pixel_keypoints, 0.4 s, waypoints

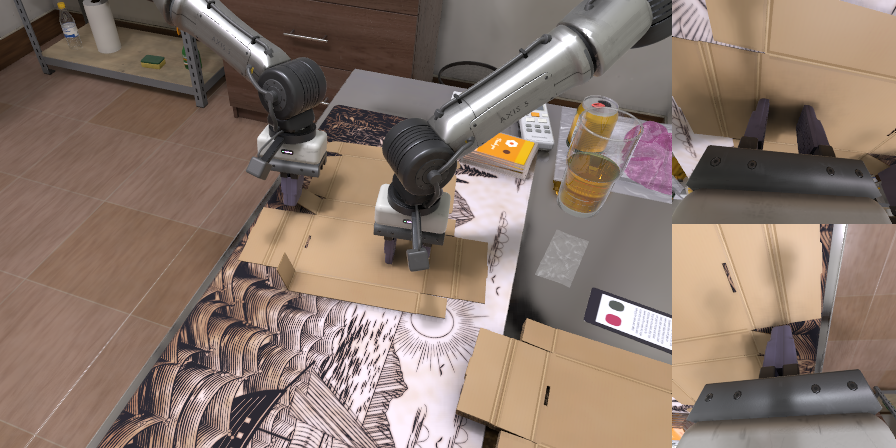R -68 -49 873, -4 82 57, -97 -16 16, 0. L 104 41 801, 1 72 70, -97 -15 17, 36. Base. Camera 605, 0 -72 -70

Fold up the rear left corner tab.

R476343487482450487467447488 L578453508550540507590551507 B500499500
